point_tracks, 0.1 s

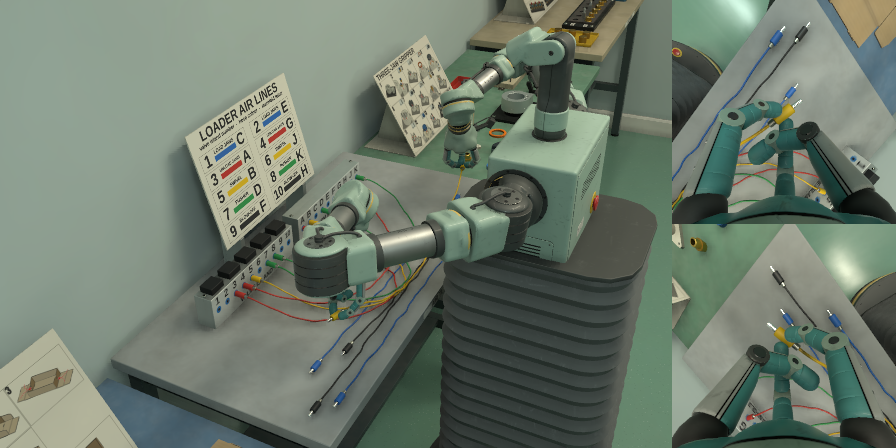R 351 -168 2127, 19 57 80, -15 82 -55, 17, tips 0 27 100, 11 3 143, -11 2 143. L 1 185 1608, -16 96 23, -70 5 -71, 19, tips 0 -29 102, 12 -4 144, -11 -3 144. Base. Camera 1160, -5 -84 -54
0: (459.2, 133.5, 2.031)
1: (462.2, 157.1, 2.137)
2: (461.4, 167.6, 2.117)
3: (0.000, 0.027, 0.100)
4: (0.011, 0.003, 0.143)
5: (-0.011, 0.002, 0.143)
10: (344.9, 256.8, 1.581)
11: (328.8, 312.5, 1.594)
12: (342.0, 310.0, 1.622)
13: (0.000, -0.029, 0.102)
14: (0.012, -0.004, 0.144)
15: (-0.011, -0.003, 0.144)
base: (0.000, 0.000, 0.000)

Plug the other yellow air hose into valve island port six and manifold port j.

0: (442.3, 131.0, 2.041)
1: (436.1, 155.6, 2.148)
2: (437.9, 162.0, 2.136)
3: (0.000, 0.028, 0.100)
4: (-0.004, 0.001, 0.136)
5: (0.004, 0.001, 0.136)
10: (333.7, 243.9, 1.615)
11: (311.0, 291.5, 1.653)
12: (320.9, 292.1, 1.666)
14: (-0.004, -0.002, 0.136)
15: (0.004, -0.002, 0.136)
